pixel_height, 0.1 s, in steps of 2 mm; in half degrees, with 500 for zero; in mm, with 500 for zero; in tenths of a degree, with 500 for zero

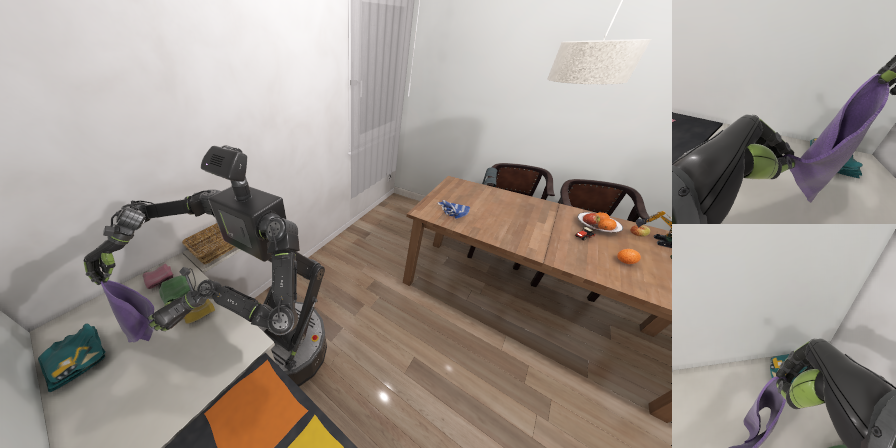R -811 624 589, 6 88 -47, -96 -8 -27, 0, tips 15 46 121, 21 59 125, 4 58 124, -12 55 122, -28 57 110. L -684 779 545, -82 55 14, 31 23 92, 0, tips 16 -40 126, 22 -53 126, 3 -48 126, -13 -47 122, -28 -49 109. Base. Camera 1774, -2 58 81, 100 4 0

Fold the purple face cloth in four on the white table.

R105279572503511494500t503510495i500490496m500496498r500501500l500500500 L153318500493503494500t501474489i498515494m501507496r500500500l500500500 B500500500
